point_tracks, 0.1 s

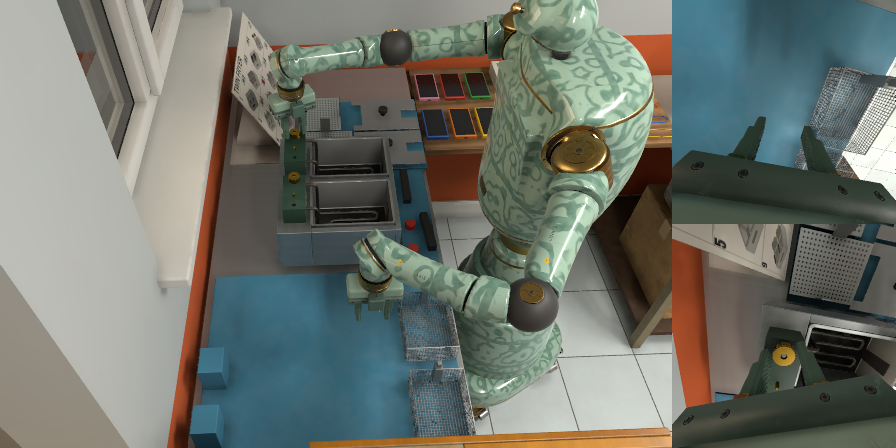R -109 -246 1579, 1 66 76, 90 -33 27, 36. L 79 193 1287, 1 66 75, 100 -5 3, 50. Base. Camera 1226, -1 -66 -75
0: (290.4, 92.9, 1.488)
1: (283.8, 133.2, 1.571)
2: (303.3, 127.1, 1.586)
10: (374.0, 279.7, 1.198)
11: (387.9, 311.9, 1.288)
12: (355.6, 313.5, 1.286)
base: (0.000, 0.000, 0.000)

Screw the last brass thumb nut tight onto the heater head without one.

0: (290.7, 93.0, 1.488)
1: (283.8, 133.3, 1.570)
2: (303.2, 127.1, 1.586)
10: (374.0, 279.7, 1.198)
11: (387.9, 311.9, 1.288)
12: (355.6, 313.6, 1.286)
